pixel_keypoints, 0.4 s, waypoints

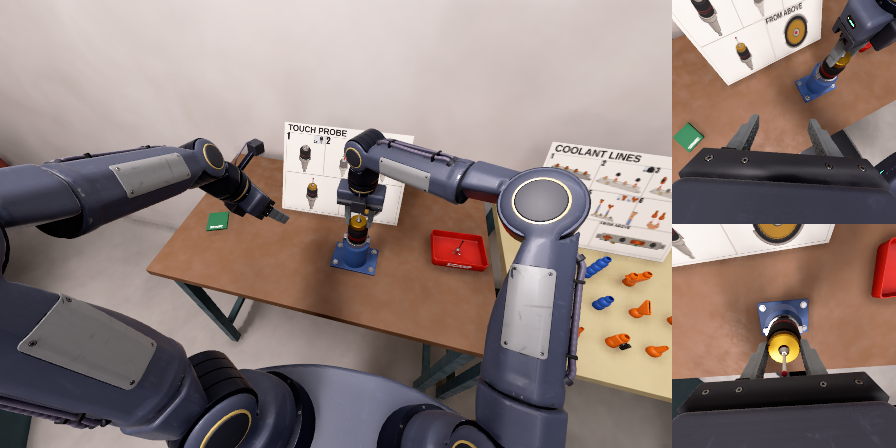R 61 -9 726, 0 64 77, 97 18 -15, 45. L -149 -35 644, 36 28 89, 70 55 -45, 70. Base. Head 10 50. Camera 744, 0 -64 -77

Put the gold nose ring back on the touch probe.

R525444501518483515527504486 L402447500 B500500500
